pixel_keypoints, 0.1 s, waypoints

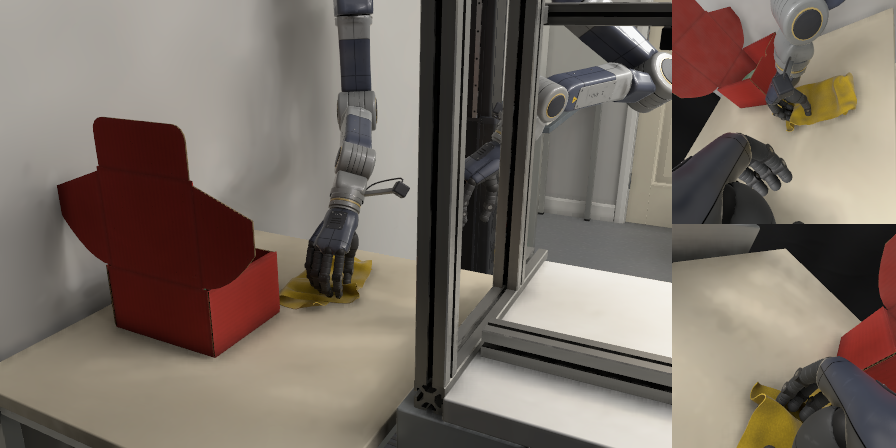R 10 113 1254, 2 95 31, -38 30 -87, 41, tips 15 20 124, 21 74 125, 4 77 125, -12 73 122, -28 75 109. L 241 -14 1217, 3 94 34, 98 -9 18, 39, tips 15 -20 124, 21 -74 125, 4 -74 125, -13 -75 122, -28 -76 109. Base. Camera 549, -3 -94 -34

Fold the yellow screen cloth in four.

R503499502510582501496601497t500495500i500505500m500503500r500507500l500507500 L635389500646484500617488501t500500500i500501500m500500500r500500500l500500500 B500500500
